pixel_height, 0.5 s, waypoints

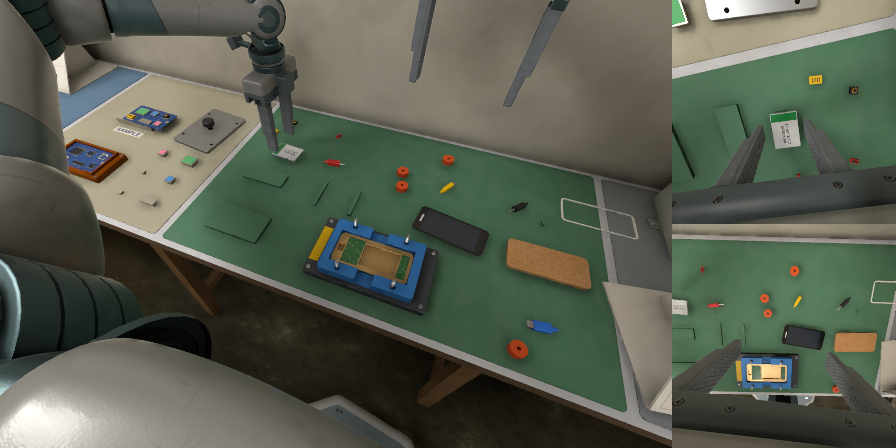R 183 234 441, 0 100 0, 88 0 -48, 128. L -131 463 621, 0 100 -1, 43 1 90, 59. Base. Camera 513, 0 79 61, 100 0 0

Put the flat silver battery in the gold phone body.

R460082279 L282146021501500500500 B500500500
